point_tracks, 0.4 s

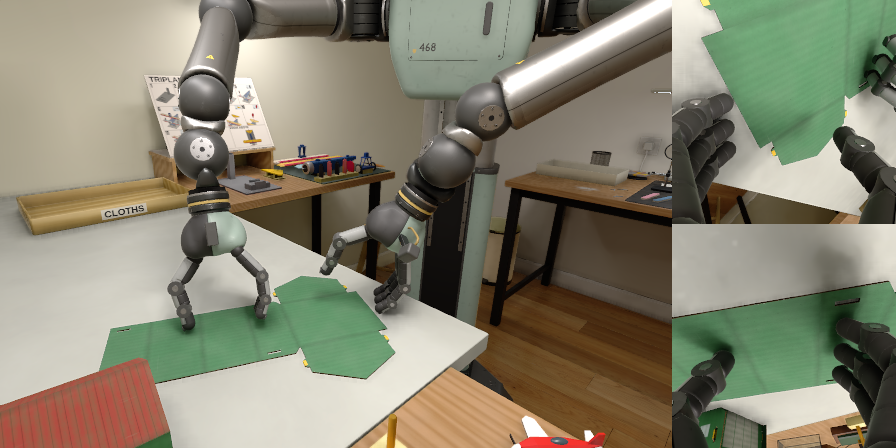R -163 129 585, 14 99 1, 96 -14 25, 84, tips 0 -52 145, 23 50 146, 0 50 146, -23 50 146. L 32 93 638, -53 78 34, -85 -50 -18, 84, tips 0 52 145, 23 -49 147, 0 -50 147, -23 -50 147. Base. Camera 1139, 1 -94 -33
0: (212.1, 230.1, 0.584)
1: (186.8, 318.0, 0.572)
2: (259.6, 304.1, 0.598)
3: (0.000, -0.052, 0.145)
4: (0.023, 0.050, 0.146)
5: (0.000, 0.050, 0.146)
6: (-0.023, 0.050, 0.146)
10: (398.7, 222.6, 0.597)
11: (327.5, 265.4, 0.629)
12: (382.0, 295.8, 0.648)
13: (0.000, 0.052, 0.145)
14: (0.023, -0.049, 0.147)
15: (0.000, -0.050, 0.147)
16: (-0.023, -0.050, 0.147)
base: (0.000, 0.000, 0.000)

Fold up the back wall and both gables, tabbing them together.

0: (213.8, 236.5, 0.589)
1: (187.9, 323.7, 0.577)
2: (260.6, 310.0, 0.603)
10: (390.2, 224.8, 0.592)
11: (318.8, 267.6, 0.625)
12: (374.2, 298.4, 0.643)
14: (0.023, -0.050, 0.147)
